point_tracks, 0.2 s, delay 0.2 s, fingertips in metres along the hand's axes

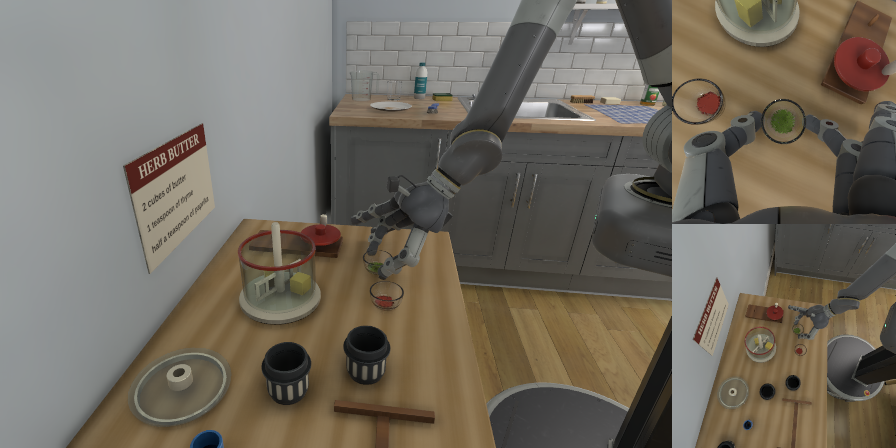R 90 66 841, -60 75 29, -22 -50 84, 53, tips 0 -40 176, 30 118 163, 0 37 178, -30 118 163. Base. Camera 468, 0 -89 -45
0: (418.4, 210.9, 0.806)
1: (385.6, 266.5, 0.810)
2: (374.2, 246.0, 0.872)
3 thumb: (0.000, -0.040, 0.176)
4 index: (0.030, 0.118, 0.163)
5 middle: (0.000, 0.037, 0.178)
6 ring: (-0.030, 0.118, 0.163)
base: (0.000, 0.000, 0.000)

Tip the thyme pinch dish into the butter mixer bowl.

0: (413.3, 197.0, 0.786)
1: (379.3, 252.5, 0.796)
2: (371.0, 237.0, 0.846)
3 thumb: (0.000, -0.023, 0.172)
4 index: (0.030, 0.105, 0.171)
5 middle: (0.000, 0.012, 0.172)
6 ring: (-0.030, 0.105, 0.171)
